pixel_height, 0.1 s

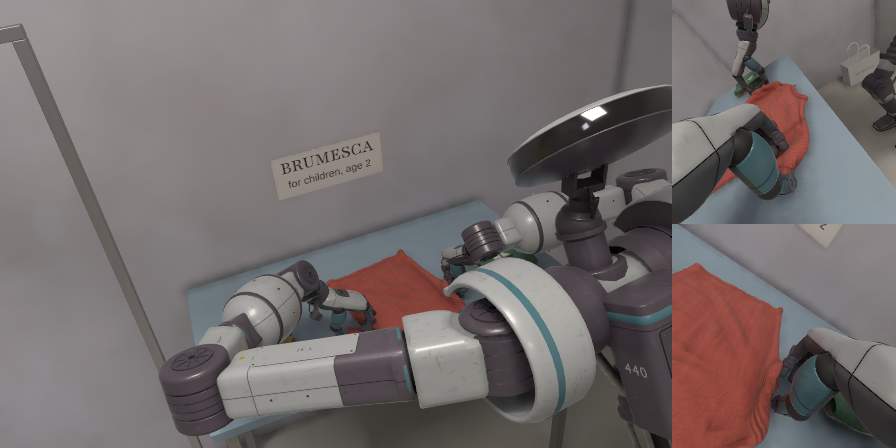R 211 1001 1202, 0 100 0, -22 0 97, 33, tips 21 31 154, 30 85 154, 6 85 155. L -85 1001 1048, 1 100 0, -90 1 -44, 43, tips 21 -27 153, 30 -90 155, 6 -90 155. Base. Camera 1030, -7 53 85, 99 13 0

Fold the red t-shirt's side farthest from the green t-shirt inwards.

R454287024500500500501t500500500i500500500m500501499 L354336022500500500501t500500500i500500500m500500500 B500500500
